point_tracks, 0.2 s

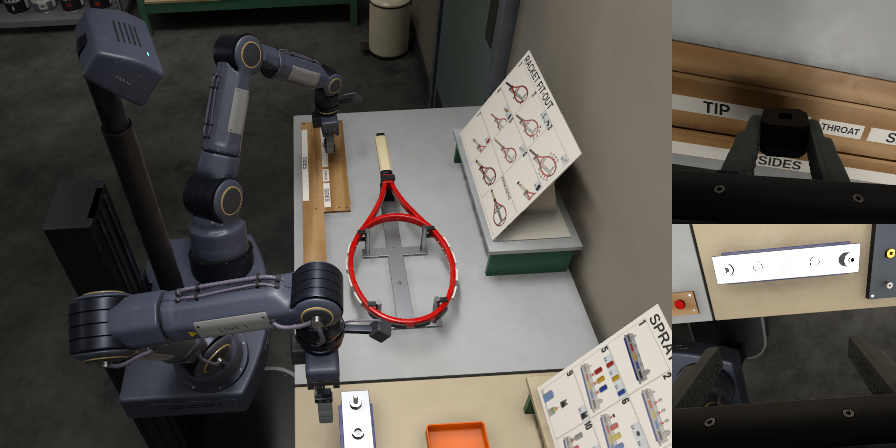R -19 249 993, 2 70 72, 5 72 -70, 110. L -20 -236 1863, 3 70 72, 14 71 -69, 37. Base. Camera 1231, -3 -70 -72
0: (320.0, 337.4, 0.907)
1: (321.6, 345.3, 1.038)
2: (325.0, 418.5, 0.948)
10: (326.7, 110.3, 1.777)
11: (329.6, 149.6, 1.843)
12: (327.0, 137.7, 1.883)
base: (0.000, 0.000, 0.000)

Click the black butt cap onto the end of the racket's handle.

0: (320.4, 337.1, 0.907)
1: (321.9, 345.0, 1.039)
2: (325.4, 418.2, 0.948)
10: (333.1, 104.7, 1.779)
11: (337.9, 142.6, 1.850)
12: (330.8, 133.9, 1.880)
